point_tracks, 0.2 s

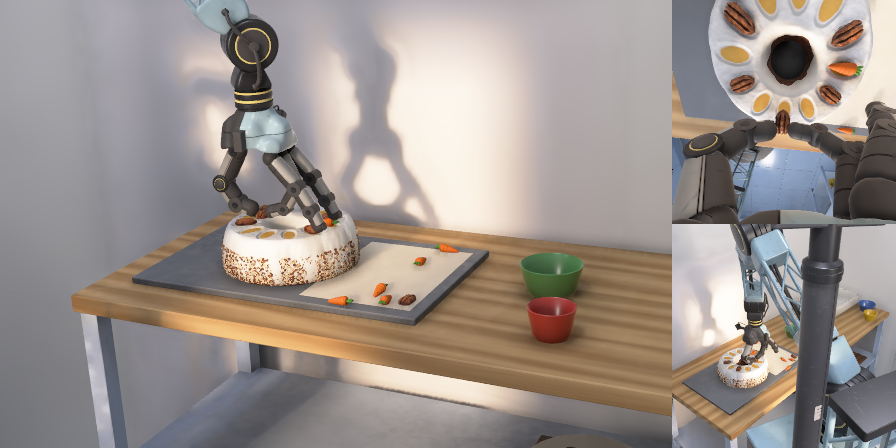R -116 -16 1797, 6 95 32, 92 7 -40, 12, tips 0 -21 158, 30 110 168, 0 15 160, -30 110 168. Base. Camera 669, -6 -95 -32
0: (256.6, 140.8, 1.759)
1: (253.8, 212.6, 1.804)
2: (271.8, 214.0, 1.791)
3: (0.000, -0.021, 0.158)
4: (0.030, 0.110, 0.168)
5: (0.000, 0.015, 0.160)
6: (-0.030, 0.110, 0.168)
base: (0.000, 0.000, 0.000)

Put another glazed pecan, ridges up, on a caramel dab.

0: (259.2, 151.0, 1.765)
1: (259.7, 222.7, 1.806)
2: (271.0, 223.5, 1.799)
3: (0.000, -0.019, 0.157)
4: (0.030, 0.111, 0.168)
5: (0.000, 0.012, 0.159)
6: (-0.030, 0.111, 0.167)
